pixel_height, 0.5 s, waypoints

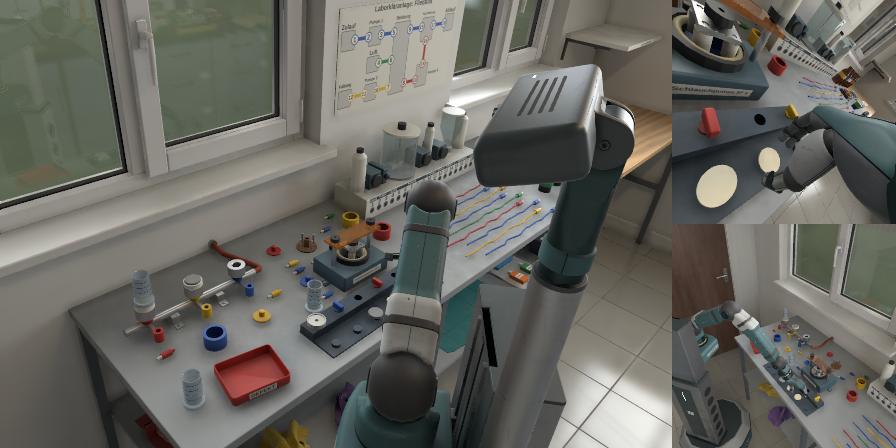R 272 975 1275, 0 100 0, 22 0 98, 52, tips 15 13 125, 21 80 125, 4 81 126. Base. Camera 1025, 3 53 85, 100 -5 0

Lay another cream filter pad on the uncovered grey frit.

R410287026500500500501t500500500i500500500m500500500
